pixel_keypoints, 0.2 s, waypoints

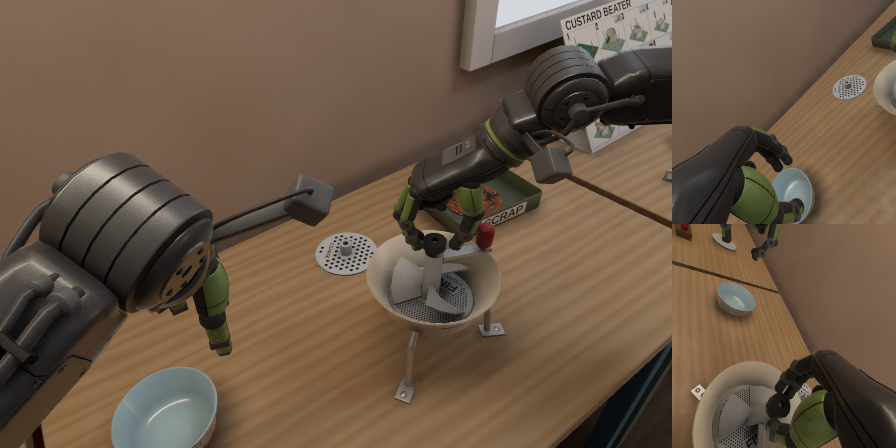R 126 19 587, 4 77 63, -98 -10 19, 31, tips 15 24 124, 23 70 125, 6 69 125, -10 40 66, -21 39 59. L -114 92 447, 8 77 63, 37 56 -74, 40, tips 15 -19 125, 24 -74 125, 6 -74 125, -10 -40 66, -21 -40 59. Base. Camera 590, -7 -78 -62

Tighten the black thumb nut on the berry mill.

R609399501610525503588519499t500509500i500490500m500490500r500500500l500500500 L344497501385674505375612497t500500500i500500500m500500500r500500500l500500500 B500500500
